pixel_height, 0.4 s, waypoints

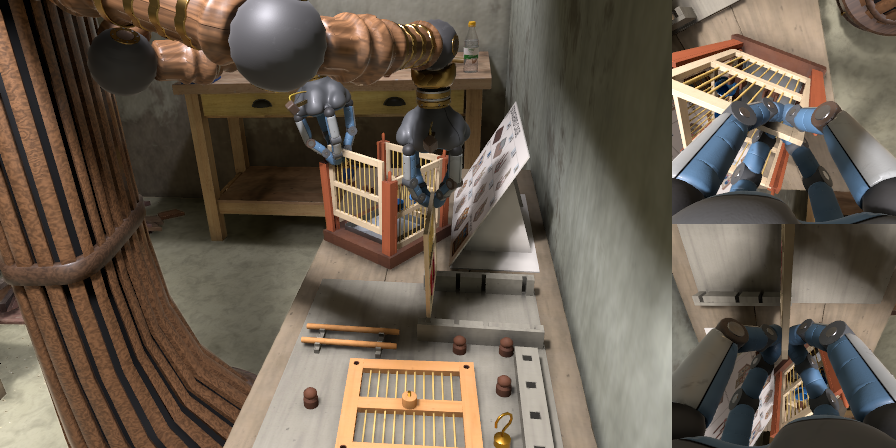R 154 452 1013, 0 100 0, -56 0 83, 6, tips 0 -13 177, 13 3 177, 3 13 177, -10 -3 175. L -30 443 1253, 18 98 -11, -95 15 -26, 0, tips 0 6 177, 8 0 177, 3 -8 177, -6 -9 173. Camera 673, -3 44 90, 100 7 0

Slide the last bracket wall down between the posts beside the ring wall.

R429150314500505500494t501527480i461490468m494461468r534509473 L335155232499500499500t498468473i460499465m502532475r530508473
